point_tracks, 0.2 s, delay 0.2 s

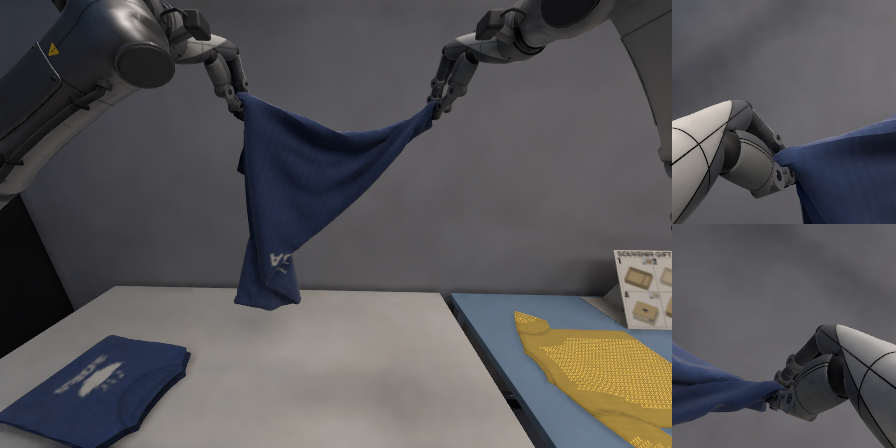R 195 -226 450, -13 51 85, -16 -86 48, 0, tips 17 39 135, 25 54 136, 9 57 138, -11 52 132. L -179 -225 450, 13 51 85, -16 86 -49, 0, tips 17 -41 134, 26 -54 136, 5 -52 135, -11 -52 131. Base. Head 0 20. Camera 685, 0 -94 -34
0: (475.6, 31.2, 0.347)
1: (437.5, 109.4, 0.445)
2: (433.7, 103.1, 0.455)
3: (0.017, 0.039, 0.135)
4: (0.025, 0.054, 0.136)
5: (0.009, 0.057, 0.138)
6: (-0.011, 0.052, 0.132)
10: (205.2, 31.9, 0.348)
11: (240.9, 109.9, 0.446)
12: (244.6, 103.6, 0.455)
13: (0.017, -0.041, 0.134)
14: (0.026, -0.054, 0.136)
15: (0.005, -0.052, 0.135)
16: (-0.011, -0.052, 0.131)
base: (0.000, 0.000, 0.000)
head: (-0.001, 0.348)

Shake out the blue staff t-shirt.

0: (468.2, 54.3, 0.365)
1: (434.3, 126.6, 0.459)
2: (430.4, 120.6, 0.469)
3: (0.023, 0.082, 0.113)
4: (0.019, 0.031, 0.124)
5: (0.005, 0.040, 0.129)
10: (211.7, 54.0, 0.365)
11: (243.5, 126.4, 0.458)
12: (247.2, 120.4, 0.469)
13: (0.022, -0.081, 0.114)
14: (0.018, -0.030, 0.124)
15: (0.005, -0.040, 0.128)
16: (-0.011, -0.052, 0.132)
head: (-0.002, 0.347)
